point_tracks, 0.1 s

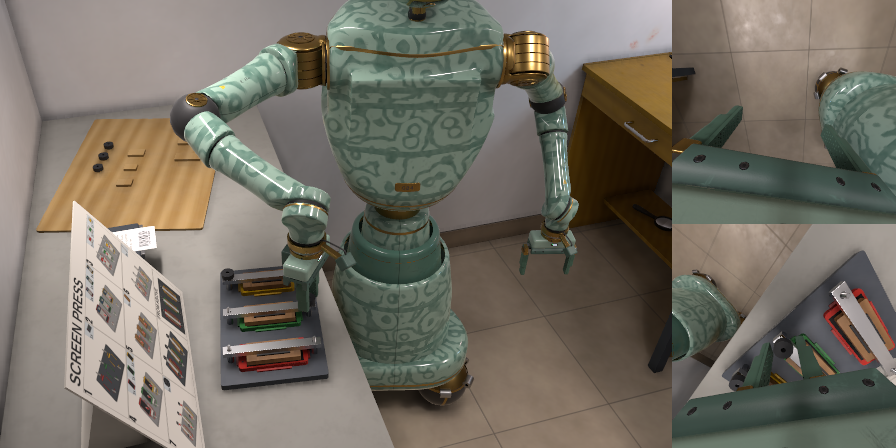R -53 140 1259, -1 79 61, -37 57 -74, 33. L 573 124 1821, 0 79 61, -100 1 -1, 110. Base. Camera 1744, 0 -79 -61
0: (306.1, 248.3, 1.185)
1: (312.7, 287.7, 1.278)
2: (301.7, 305.8, 1.239)
10: (551.9, 234.1, 1.748)
11: (519.7, 268.6, 1.821)
12: (566.8, 267.9, 1.822)
base: (0.000, 0.000, 0.000)

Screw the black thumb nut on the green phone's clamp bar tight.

0: (306.6, 248.3, 1.185)
1: (306.2, 287.1, 1.279)
2: (308.8, 306.5, 1.238)
10: (551.9, 234.0, 1.748)
11: (519.8, 268.6, 1.820)
12: (566.8, 267.9, 1.822)
